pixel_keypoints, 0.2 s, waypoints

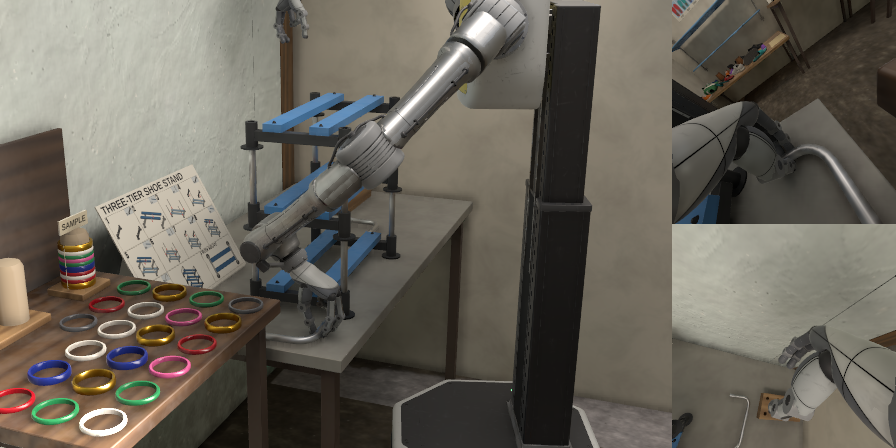R -120 -539 2453, 16 97 16, -74 1 67, 59, tips 12 13 134, 26 88 136, 7 88 135, -11 43 71. L -35 229 1872, 0 95 30, -96 -9 28, 10, tips 16 -36 134, 25 -61 136, 7 -62 134, -11 -45 61. Base. Camera 809, 0 -95 -31

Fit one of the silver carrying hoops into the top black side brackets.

R450156500468214499447222501t500499500i500500500m500500500r500500500 L493578502489654501497656502t504468487i497517493m499510495r500499499 B500500500
